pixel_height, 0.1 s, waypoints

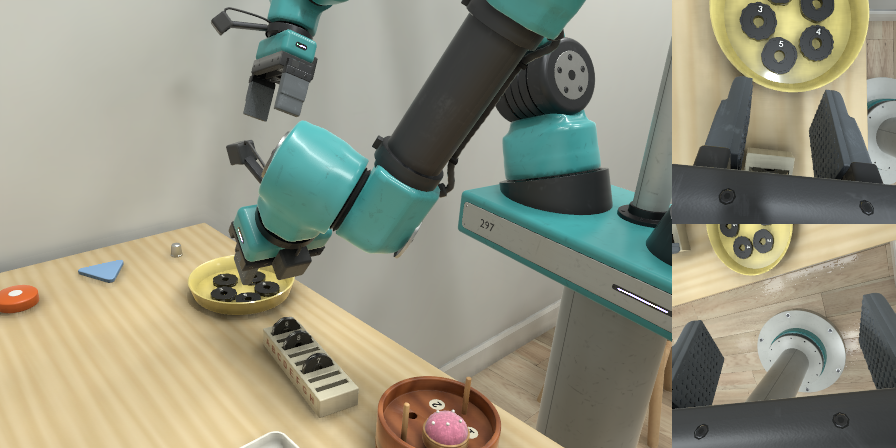R -89 174 871, -20 89 -42, -53 26 81, 94. L -76 313 637, -31 77 57, 88 -1 48, 42. Camera 399, 1 38 93, 100 -3 0

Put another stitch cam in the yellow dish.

R271107225 L276275083501500501500
